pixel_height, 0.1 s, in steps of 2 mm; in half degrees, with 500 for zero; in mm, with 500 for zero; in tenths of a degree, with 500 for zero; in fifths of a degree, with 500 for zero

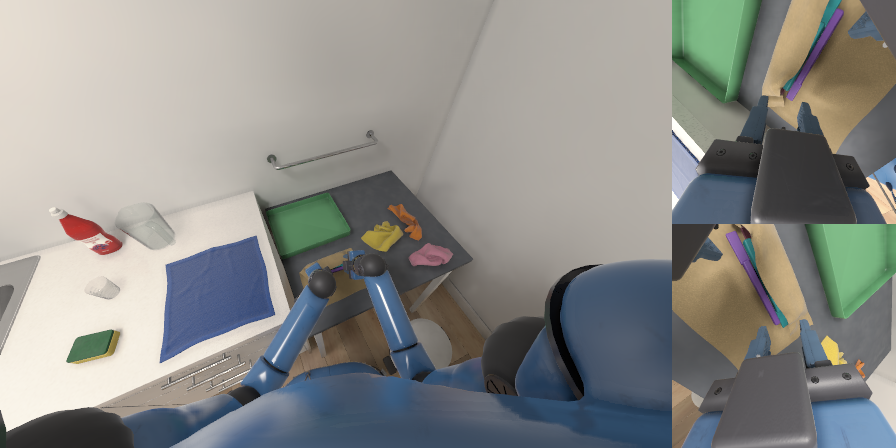R 47 774 409, -26 83 48, -7 -52 85, 44. L -70 773 363, -15 84 52, 54 51 -66, 44. Base. Head -10 52. Camera 1635, 0 79 61, 100 0 0

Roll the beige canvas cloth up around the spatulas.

R349263432488512502500 L316275432494488491500
